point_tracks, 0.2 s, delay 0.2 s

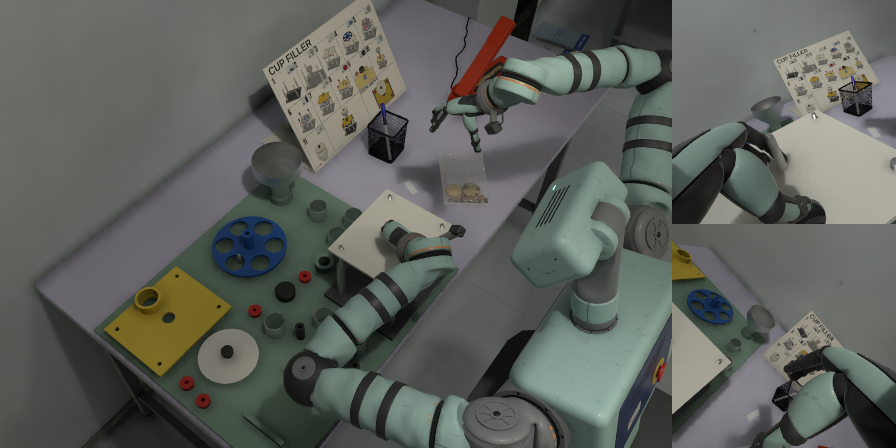R 235 -171 1290, 1 63 78, -79 -47 40, 81, tips 13 -10 103, 18 89 104, 3 90 105. L 134 34 1332, 21 22 95, 76 58 -30, 28, tips 12 -13 104, 12 -69 105, 5 -38 53. Base. Camera 1993, -1 -63 -78
0: (462.8, 88.1, 1.197)
1: (476.7, 147.2, 1.270)
2: (432.8, 125.8, 1.310)
3: (0.013, -0.010, 0.103)
4: (0.018, 0.089, 0.104)
5: (0.003, 0.090, 0.105)
10: (393.8, 226.7, 1.218)
11: (410.2, 246.5, 1.325)
12: (391.8, 232.7, 1.340)
13: (0.012, -0.013, 0.104)
14: (0.012, -0.069, 0.105)
15: (0.005, -0.038, 0.053)
base: (0.000, 0.000, 0.000)

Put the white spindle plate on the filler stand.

0: (462.8, 88.1, 1.197)
1: (476.6, 147.2, 1.270)
2: (432.7, 125.7, 1.310)
10: (393.2, 229.6, 1.224)
11: (406.6, 246.9, 1.333)
12: (393.9, 237.4, 1.343)
13: (0.014, -0.032, 0.100)
14: (0.015, -0.050, 0.103)
15: (0.005, -0.037, 0.053)
